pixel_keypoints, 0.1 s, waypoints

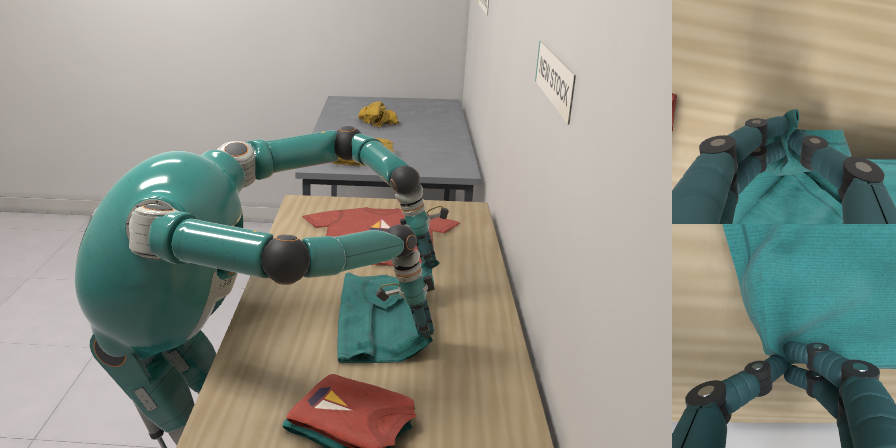R 204 245 1697, 28 89 36, 1 -38 93, 0, tips 0 -6 142, 12 8 145, -12 7 144. L 243 95 1943, 30 87 38, 0 40 -92, 0, tips 0 12 146, 12 -5 147, -12 -4 146. Base. Camera 945, 1 -92 -39

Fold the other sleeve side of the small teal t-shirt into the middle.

R562590500581658499580651499t500514493i500488494m500489495 L558489499576549498576544498t500476487i500519490m500516491 B500500500
